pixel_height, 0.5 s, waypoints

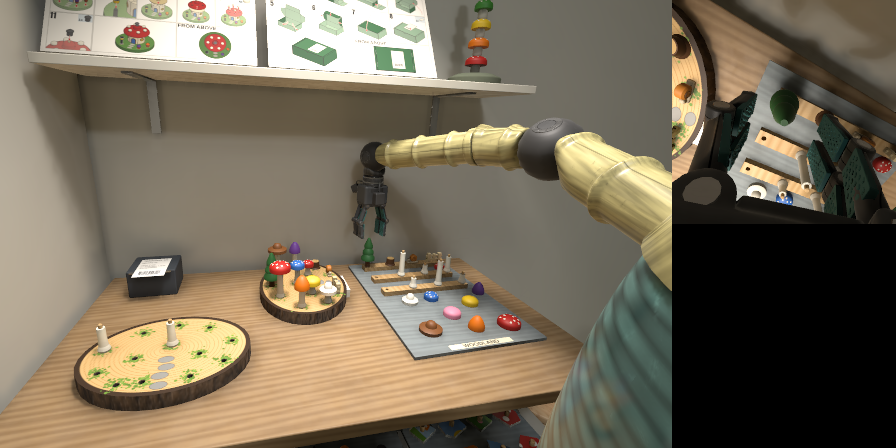R 118 336 1052, 0 100 0, 91 0 42, 64. Base. Camera 480, 1 29 96, 100 -4 0

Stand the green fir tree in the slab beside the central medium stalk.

R367254062500500500500 B500500500
